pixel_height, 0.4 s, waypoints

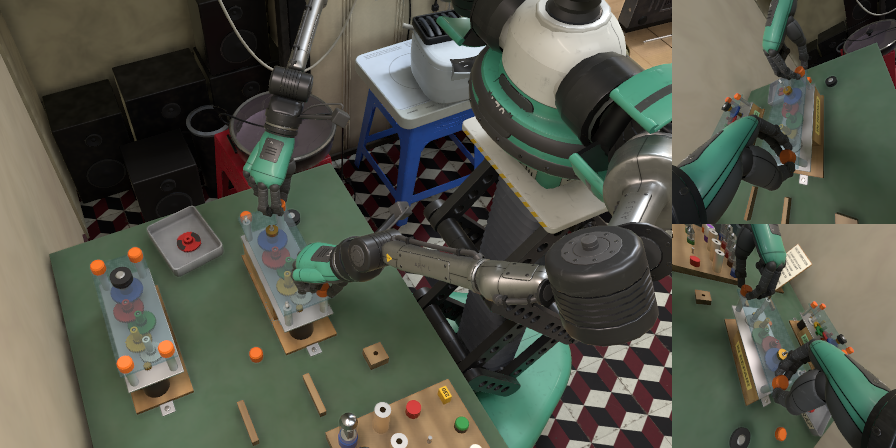R -107 940 821, 0 100 -1, -40 -1 -92, 15, tips 15 31 124, 23 60 126, 6 62 125, -10 43 56, -22 42 51. L -23 940 634, 1 100 0, 84 0 -55, 14, tips 15 -34 123, 24 -63 125, 5 -63 124, -10 -43 56, -22 -42 51. Base. Camera 1085, 0 77 63, 100 0 0

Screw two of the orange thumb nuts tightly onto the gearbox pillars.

R279202144500546499485t503509498i499492498m500494498r500500500l500500500 L323287143500542500486t502480492i498511496m501511495r500500500l500500500 B499500501
